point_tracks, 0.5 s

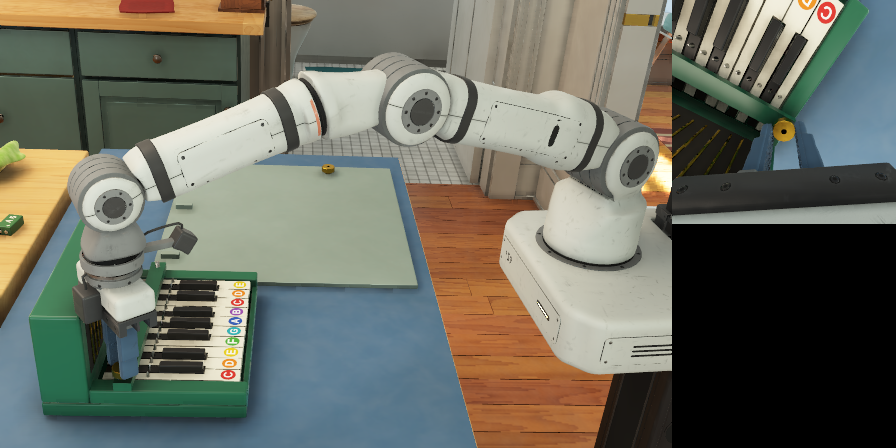R -258 165 964, -4 89 46, 62 38 -68, 24. Camera 1571, 5 -88 -47
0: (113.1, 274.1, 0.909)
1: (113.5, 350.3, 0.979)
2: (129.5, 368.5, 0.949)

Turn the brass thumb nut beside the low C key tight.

0: (112.6, 274.8, 0.908)
1: (111.4, 349.1, 0.981)
2: (131.0, 371.5, 0.945)
